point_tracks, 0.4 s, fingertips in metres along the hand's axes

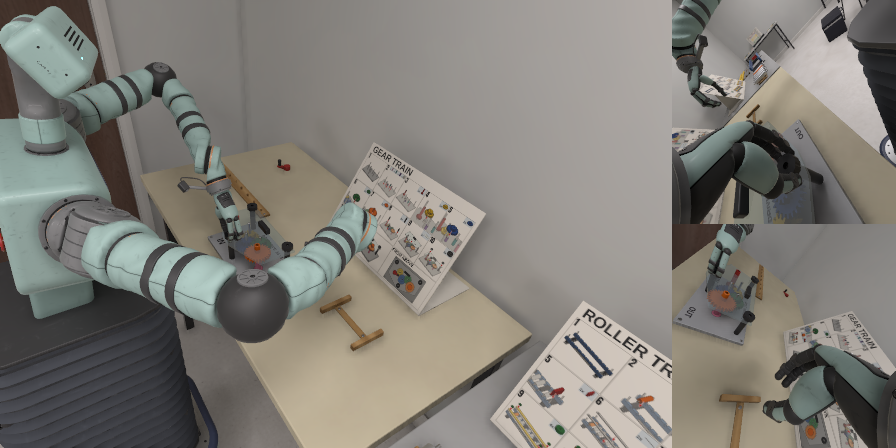R 5 92 966, -7 81 58, 1 -58 81, 28, tips 13 19 104, 20 59 105, 5 59 105. L -284 28 1142, -7 80 59, -68 -48 56, 21, tips 12 -24 104, 21 -56 105, 4 -58 105. Base. Camera 807, 7 -81 -59
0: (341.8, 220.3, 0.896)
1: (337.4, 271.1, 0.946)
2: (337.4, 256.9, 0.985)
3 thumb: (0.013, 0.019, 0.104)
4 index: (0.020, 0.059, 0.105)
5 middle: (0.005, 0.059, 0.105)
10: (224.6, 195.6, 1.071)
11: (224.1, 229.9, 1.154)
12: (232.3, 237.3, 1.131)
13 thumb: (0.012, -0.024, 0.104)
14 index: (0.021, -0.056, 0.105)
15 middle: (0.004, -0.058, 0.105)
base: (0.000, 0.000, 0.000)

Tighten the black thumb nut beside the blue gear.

0: (341.7, 220.2, 0.896)
1: (337.3, 271.0, 0.946)
2: (337.3, 256.8, 0.985)
3 thumb: (0.012, 0.019, 0.104)
10: (225.4, 195.4, 1.072)
11: (229.9, 230.4, 1.154)
12: (228.0, 236.5, 1.132)
13 thumb: (0.014, -0.046, 0.095)
14 index: (0.018, -0.044, 0.101)
15 middle: (0.005, -0.046, 0.100)
